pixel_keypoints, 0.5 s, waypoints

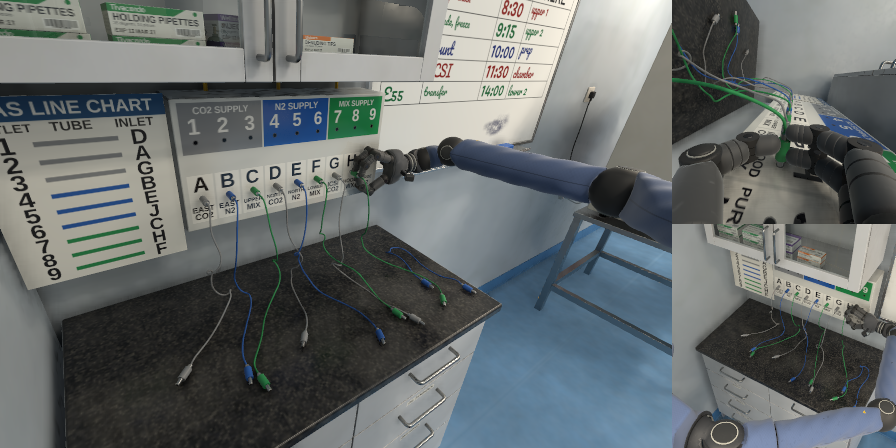R 60 -142 1004, -86 26 -44, 5 -81 -58, 5, tips 0 -15 159, 15 11 160, -15 13 161. Base. Camera 644, 7 -88 -47

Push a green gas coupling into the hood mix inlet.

R551415502518430500519422505t500519487i500485491m500482490 B500500500
